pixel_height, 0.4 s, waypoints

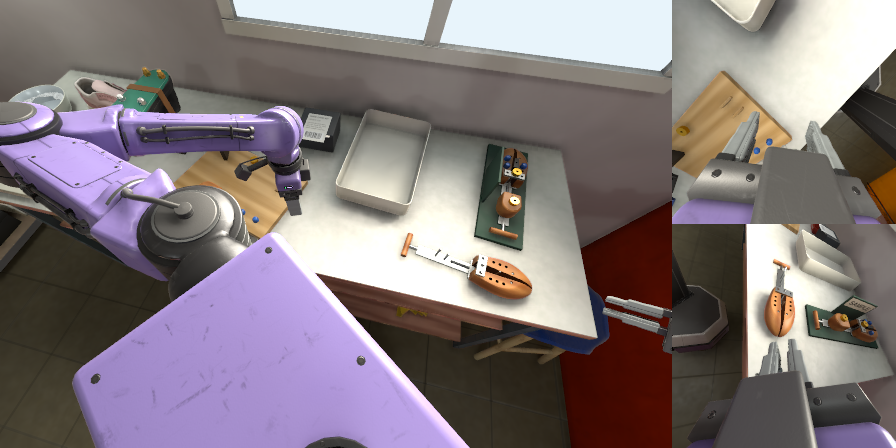R 547 564 122, -64 56 52, 20 -53 82, 14. L -101 567 384, 1 100 0, 14 0 -99, 68. Base. Head 48 61. Camera 698, 0 88 48, 100 0 0

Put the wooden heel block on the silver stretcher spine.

R612306134500500500500 L231182123500540501500 B500500500 E500500
